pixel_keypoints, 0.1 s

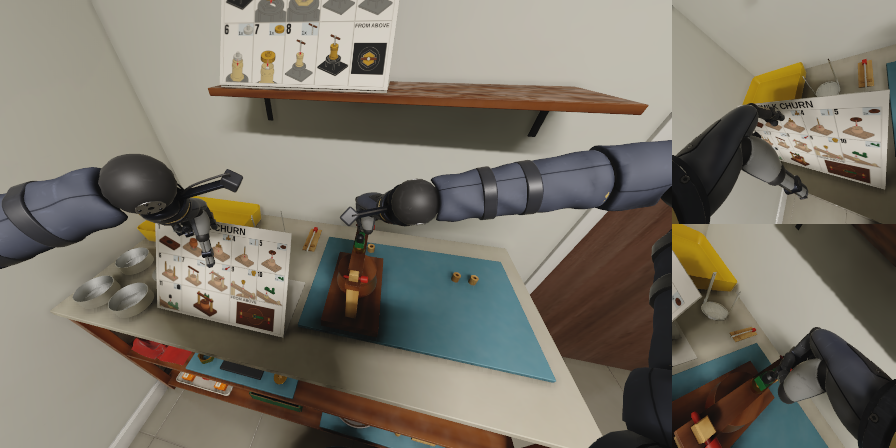R 66 11 562, -6 62 78, -30 -76 58, 0, tips 29 51 84, 17 50 125, 6 44 80, -10 40 74, -24 39 69. L -270 39 480, 0 78 63, 41 57 -71, 96, tips 15 13 123, 24 -106 124, 6 -106 125, -10 -40 66, -21 -39 59. Base. Camera 648, 0 -78 -63

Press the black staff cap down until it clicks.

R534453500t494494498i500498499m500499495r500500494l502500491 L350454500t500500500i500501500m500500500r500500500l500500500 B500500500
